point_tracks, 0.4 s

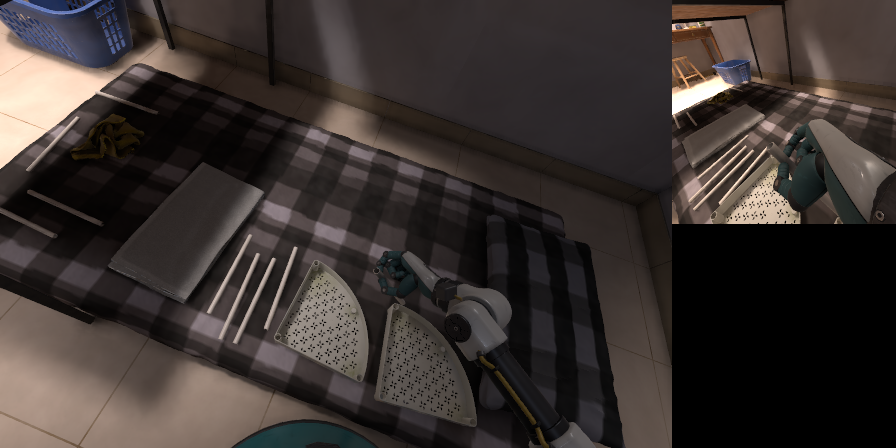R 90 118 679, -80 32 52, -3 -87 49, 1, tips 18 36 105, 19 58 107, 6 45 63, -9 42 57, -20 38 54. Base. Head -16 31. Camera 1019, 14 -50 -85
0: (427.8, 263.1, 0.617)
1: (376.3, 281.4, 0.674)
2: (375.4, 272.4, 0.684)
3: (0.018, 0.036, 0.105)
4: (0.019, 0.058, 0.107)
5: (0.006, 0.045, 0.063)
6: (-0.009, 0.042, 0.057)
7: (-0.020, 0.038, 0.054)
base: (0.000, 0.000, 0.000)
head: (-0.288, 0.534)

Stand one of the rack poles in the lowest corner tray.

0: (426.8, 264.4, 0.622)
1: (375.7, 282.0, 0.679)
2: (374.8, 273.3, 0.689)
3: (0.020, 0.052, 0.096)
4: (0.022, 0.041, 0.096)
5: (0.006, 0.044, 0.063)
6: (-0.010, 0.041, 0.057)
7: (-0.020, 0.039, 0.054)
